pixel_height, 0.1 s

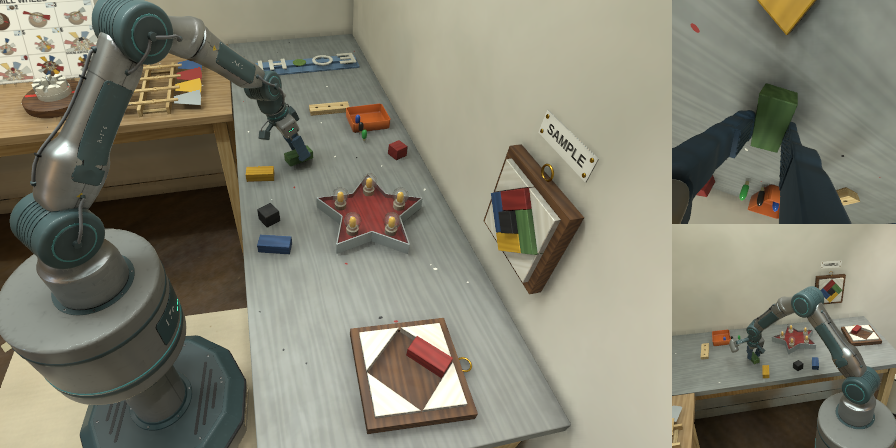R -116 783 1085, 29 94 19, -53 -1 85, 36. Base. Camera 822, 0 72 70, 100 0 0

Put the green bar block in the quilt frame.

R301148066501497502493 B500500500
